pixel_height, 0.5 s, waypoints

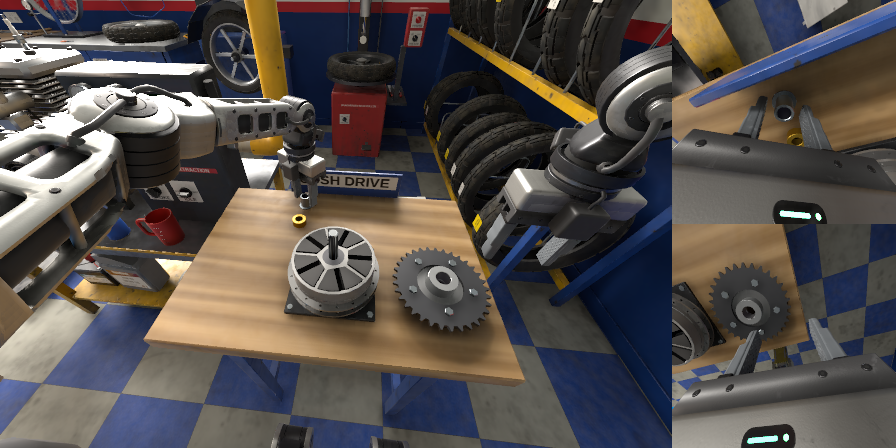R 262 275 216, 0 100 0, 99 0 -17, 66. L -80 397 494, 0 100 0, 77 0 -64, 45. Base. Head 6 45. Camera 426, 0 71 70, 100 0 0

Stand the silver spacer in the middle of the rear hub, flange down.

R517252151 L305193043500500500465 E499500
